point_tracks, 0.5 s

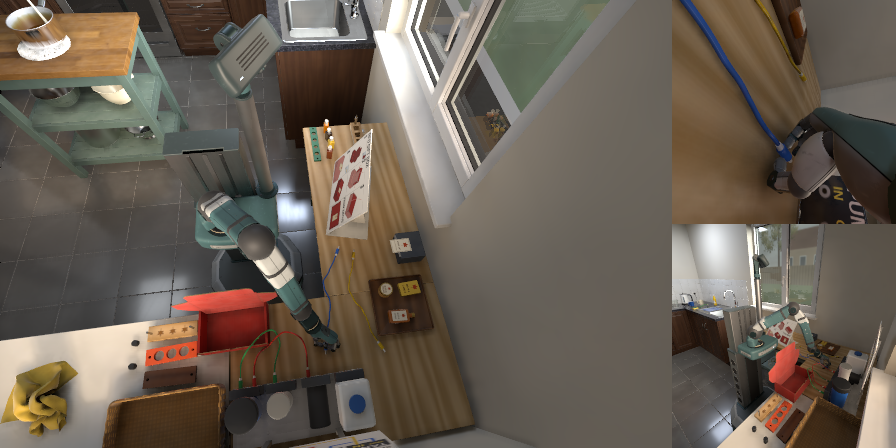R -43 486 1185, -16 82 55, 97 23 -5, 8, tips 17 31 106, 18 64 108, 6 43 74. Base. Camera 2037, 6 -44 -89
0: (328.5, 328.2, 1.118)
1: (320.5, 346.5, 1.186)
2: (327.4, 348.3, 1.184)
3: (0.017, 0.031, 0.106)
4: (0.018, 0.064, 0.108)
5: (0.006, 0.043, 0.074)
base: (0.000, 0.000, 0.000)

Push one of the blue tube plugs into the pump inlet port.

0: (327.5, 328.4, 1.120)
1: (319.9, 346.8, 1.187)
2: (325.8, 348.3, 1.186)
3: (0.017, 0.032, 0.106)
4: (0.018, 0.059, 0.107)
